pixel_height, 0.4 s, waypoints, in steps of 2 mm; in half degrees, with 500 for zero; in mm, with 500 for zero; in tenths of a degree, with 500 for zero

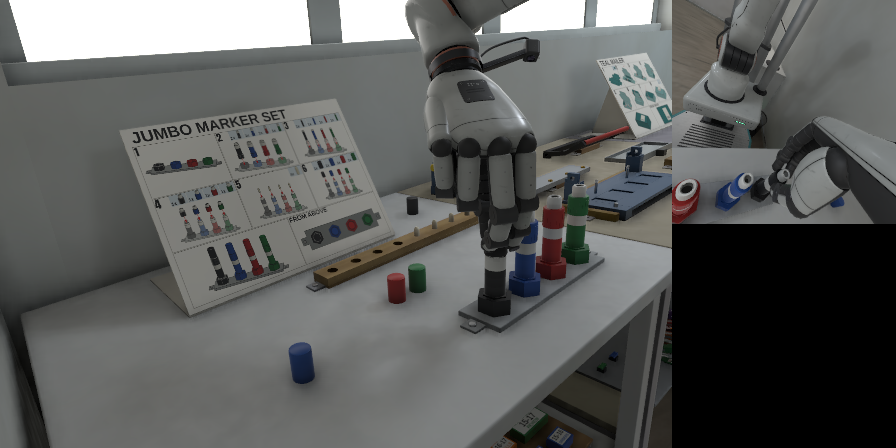R 174 203 520, 1 100 -1, 3 -2 -100, 16, tips 21 45 176, 35 82 178, 8 83 178, -14 61 80, -31 59 72. Base. Camera 1167, -3 32 95, 100 10 0

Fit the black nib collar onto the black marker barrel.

R494231482500500501503t500499500i500502500m500501500r500500500l501500501 B500500500
